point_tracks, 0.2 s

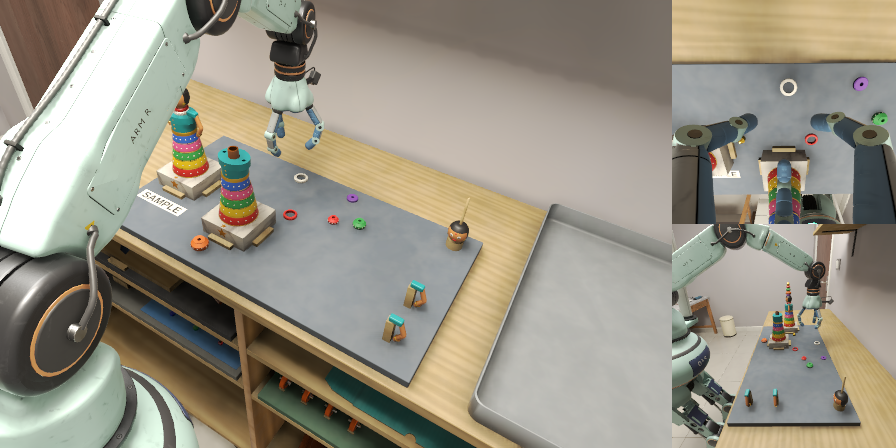R -100 -174 1003, -7 75 65, 48 60 -64, 68, tips 0 -42 145, 36 21 144, -36 21 144. Base. Camera 678, 7 -74 -67
0: (288.7, 88.5, 0.925)
1: (279.8, 131.6, 1.031)
2: (296.9, 151.8, 0.975)
3: (0.000, -0.042, 0.145)
4: (0.036, 0.021, 0.144)
5: (-0.036, 0.021, 0.144)
base: (0.000, 0.000, 0.000)

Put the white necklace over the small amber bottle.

0: (295.0, 104.6, 0.970)
1: (286.3, 143.6, 1.078)
2: (303.0, 164.0, 1.022)
3: (0.000, -0.041, 0.145)
4: (0.036, 0.021, 0.145)
